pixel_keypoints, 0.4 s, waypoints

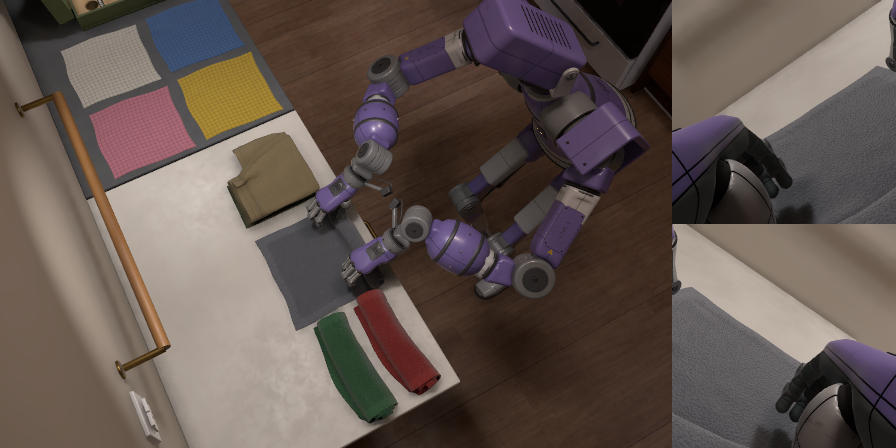R -16 -12 1746, -12 53 84, -88 33 -34, 42, tips 15 19 124, 21 75 125, 4 75 125, -13 76 121. L 57 114 1683, -16 47 87, 88 -34 34, 42, tips 15 -19 124, 21 -76 125, 4 -75 125, -12 -76 122. Base. Camera 2415, 0 -44 -90

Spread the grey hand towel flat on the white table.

R499450496505483497481496495t500500500m500500500 L532532496532558496513570497t500501500i500500500m500500500r500500500 B501500500
